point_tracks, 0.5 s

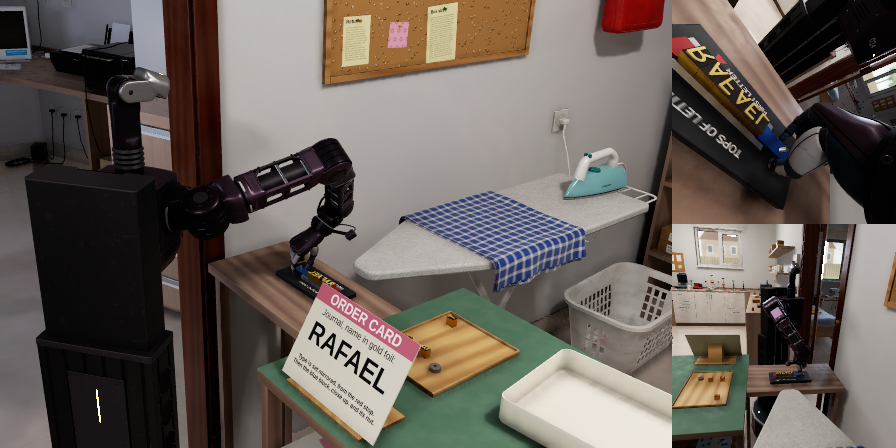R -93 120 2027, -18 82 54, -79 21 -58, 17, tips 12 19 105, 13 60 106, 5 37 56, -9 35 49, -19 34 45. Base. Camera 1805, 3 -92 -40
0: (307.6, 231.2, 1.961)
1: (305.9, 266.0, 2.037)
2: (294.6, 269.4, 2.016)
3: (0.012, 0.019, 0.105)
4: (0.013, 0.060, 0.106)
5: (0.005, 0.037, 0.056)
6: (-0.009, 0.035, 0.049)
7: (-0.019, 0.034, 0.045)
base: (0.000, 0.000, 0.000)

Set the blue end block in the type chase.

0: (307.5, 224.7, 1.954)
1: (307.6, 259.4, 2.033)
2: (292.8, 263.8, 2.005)
3: (0.013, 0.010, 0.104)
4: (0.013, 0.067, 0.106)
5: (0.005, 0.037, 0.062)
6: (-0.009, 0.035, 0.055)
7: (-0.019, 0.033, 0.048)
